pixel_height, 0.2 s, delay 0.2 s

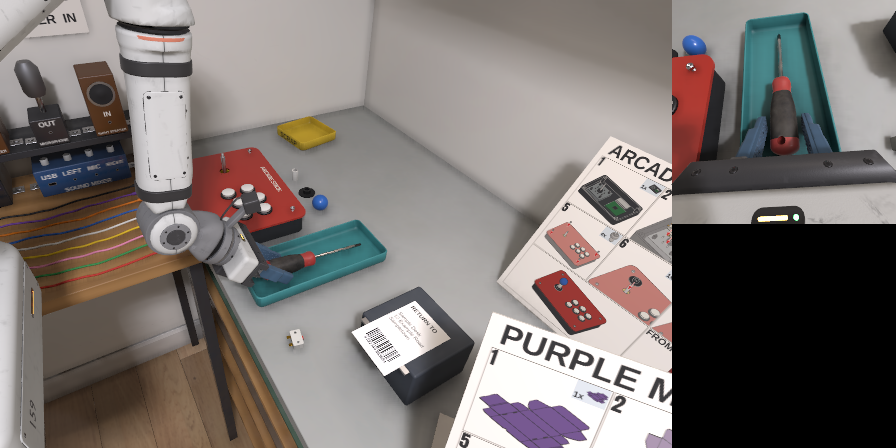R -71 534 523, 62 70 35, 48 1 -88, 43. Base. Camera 554, 4 63 77, 100 -6 0

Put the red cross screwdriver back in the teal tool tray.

R277264026499500500501 B500500500
